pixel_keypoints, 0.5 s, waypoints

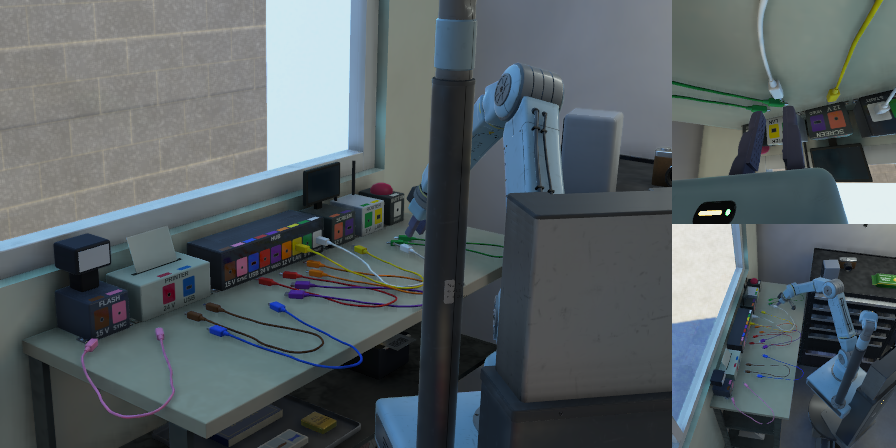R 164 14 1981, -33 70 63, -78 17 -59, 21. Base. Camera 651, 1 -96 -29

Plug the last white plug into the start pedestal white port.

R588474514575530513560535513 B500500500
